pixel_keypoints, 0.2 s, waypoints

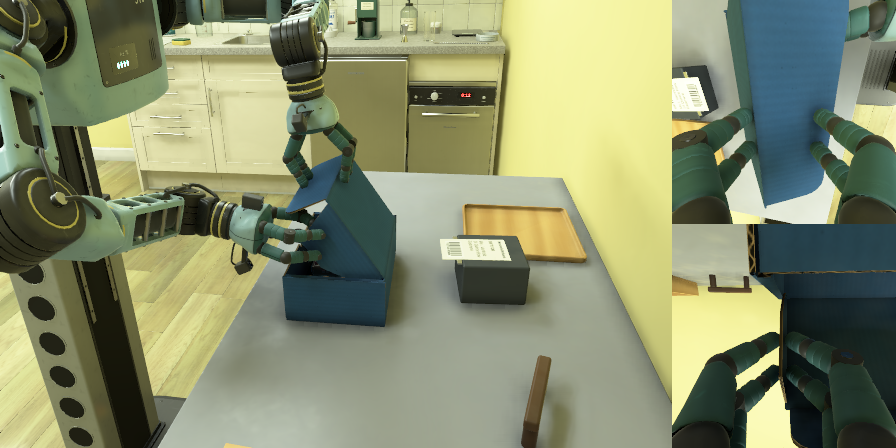R -32 27 878, 97 22 -10, 19 -43 88, 3, tips 19 -10 131, 19 9 131, -19 9 131, -19 -9 131. L -19 -86 961, 20 90 40, -96 10 25, 55, tips 18 35 131, 19 -36 131, -19 -36 131, -19 35 131. Base. Camera 549, -3 -90 -43

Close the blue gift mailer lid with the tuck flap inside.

R406498500476531495481516505t500495500i500505500m500506500r500494499 L473324502470429501508422502t500502500i500502500m500502500r500498500 B500500500
